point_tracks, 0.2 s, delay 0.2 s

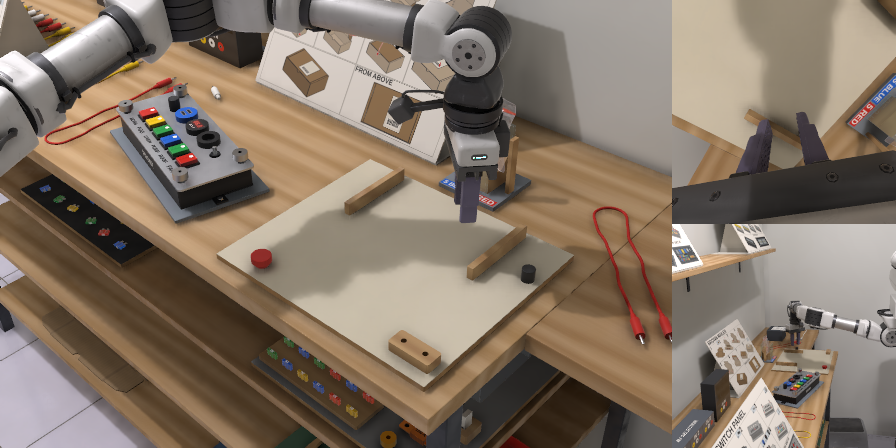R 165 -25 1109, 3 80 60, -5 -60 80, 29. Base. Camera 736, -4 -80 -60
0: (470.5, 121.4, 1.036)
1: (467.9, 214.6, 1.089)
2: (461.2, 192.0, 1.128)
base: (0.000, 0.000, 0.000)

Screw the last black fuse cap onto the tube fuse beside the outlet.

0: (538.1, 155.1, 0.996)
1: (539.6, 249.1, 1.050)
2: (518.1, 226.5, 1.087)
